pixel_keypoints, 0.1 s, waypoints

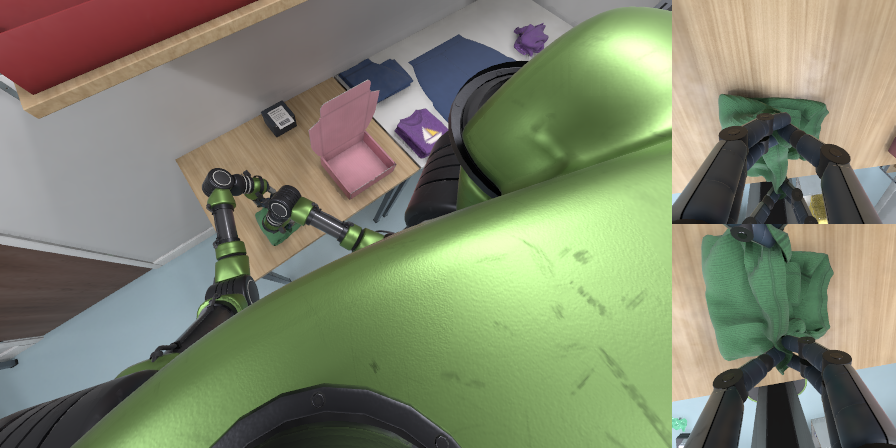R -194 5 859, 3 12 99, 81 -58 4, 0, tips 0 -7 146, 12 6 147, -12 7 148. L -261 -91 887, 15 29 94, 86 -51 2, 0, tips 0 1 145, 12 -1 145, -12 -6 147. Base. Camera 1700, 0 -31 -95

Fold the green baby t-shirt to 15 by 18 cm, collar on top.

R443497545452503540456498538t500527483i500478488m500477488 L424449547442464540438468542t500477485i500516491m500523488 B500500500
